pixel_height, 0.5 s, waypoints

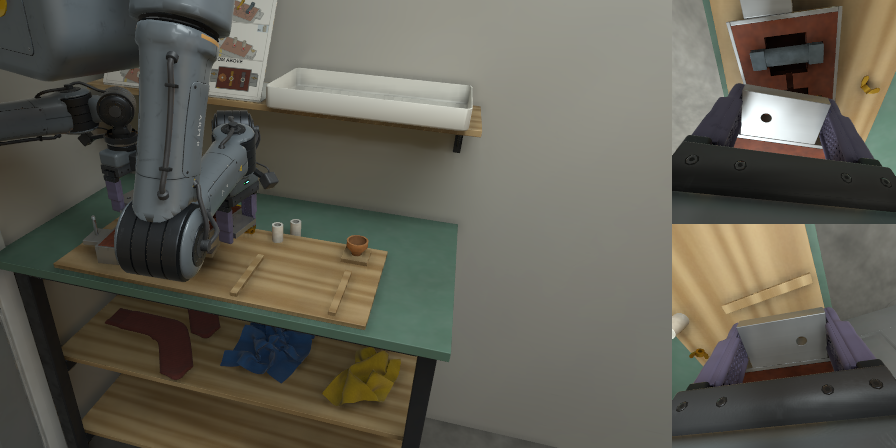R -176 499 890, 0 100 1, -40 1 -92, 74. L -430 498 1000, 1 100 0, 40 -1 92, 74. Base. Camera 651, 3 47 88, 100 -5 0

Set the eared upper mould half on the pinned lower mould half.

R237226156500500500490 L131196156499500501490 B490483634
